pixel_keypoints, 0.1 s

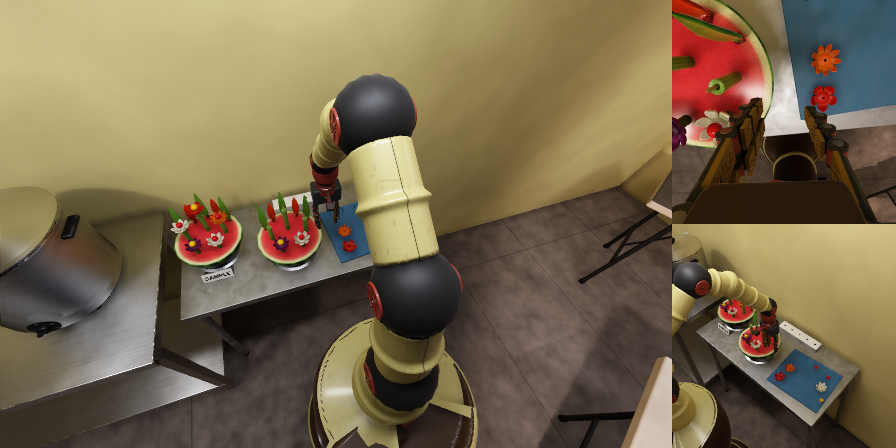R -33 -15 994, -1 59 81, 97 -19 15, 49. Camera 982, 0 -59 -80

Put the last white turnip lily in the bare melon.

R503454529490490526514483527
